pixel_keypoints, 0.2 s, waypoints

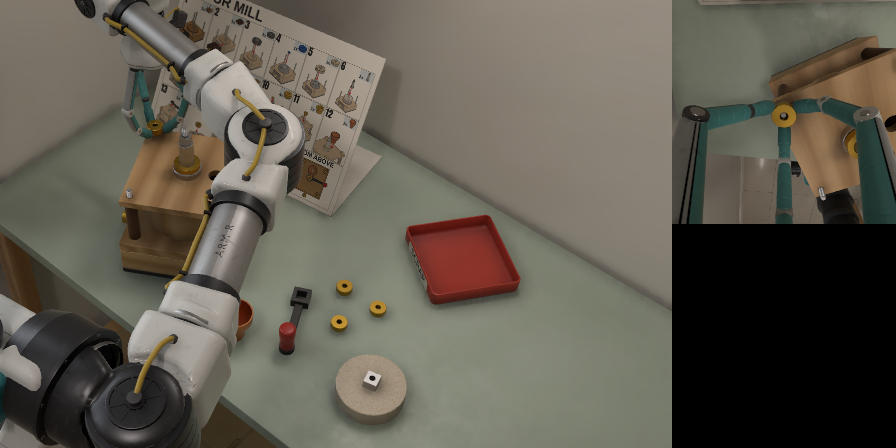R -302 -163 1592, -7 68 73, 47 67 -57, 22, tips 0 -18 199, 16 8 199, -14 9 199. Camera 1272, 7 -67 -74

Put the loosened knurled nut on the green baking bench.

R314256493317335491322351495t500512496i484490494m515491494
